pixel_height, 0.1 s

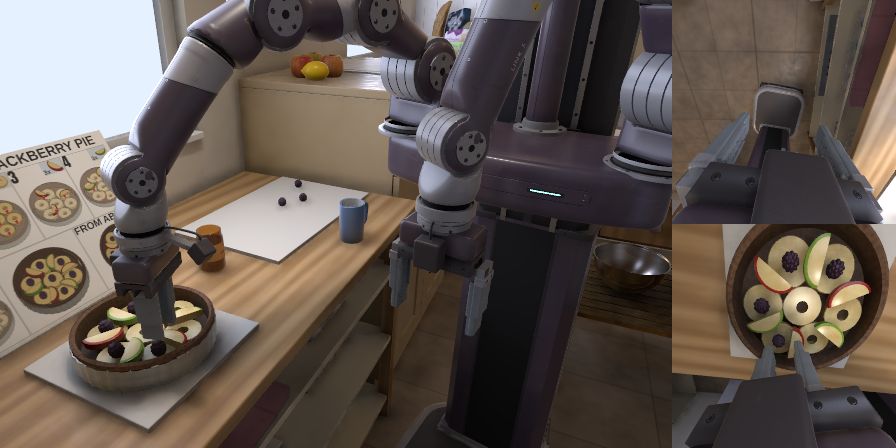R -253 417 566, -1 100 1, 12 -1 99, 29. L 130 360 521, 0 100 0, -81 0 59, 94. Base. Camera 502, 0 42 91, 100 0 0

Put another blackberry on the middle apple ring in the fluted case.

R173293107500500500500 L434307143500500500500 B500500500
